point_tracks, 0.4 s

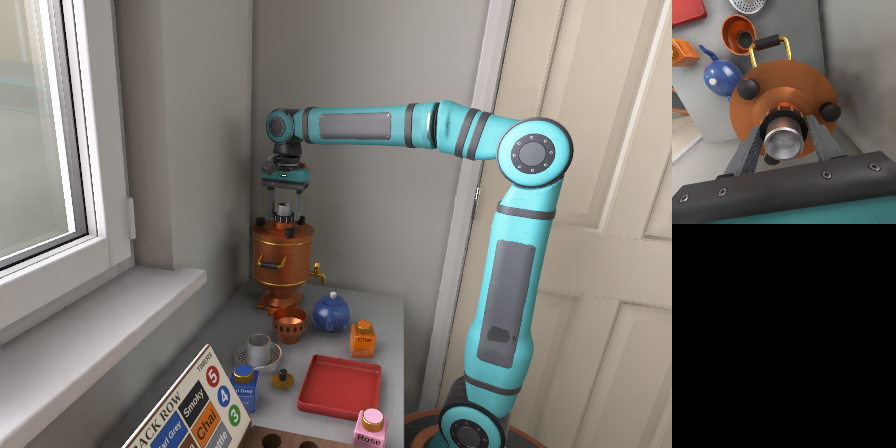R -135 -26 1038, -8 95 30, -98 -13 14, 58. Camera 558, 8 -95 -30
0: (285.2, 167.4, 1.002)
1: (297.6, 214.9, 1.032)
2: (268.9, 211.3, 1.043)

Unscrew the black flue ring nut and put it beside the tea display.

0: (285.1, 167.9, 1.002)
1: (296.0, 214.4, 1.040)
2: (270.4, 212.6, 1.036)
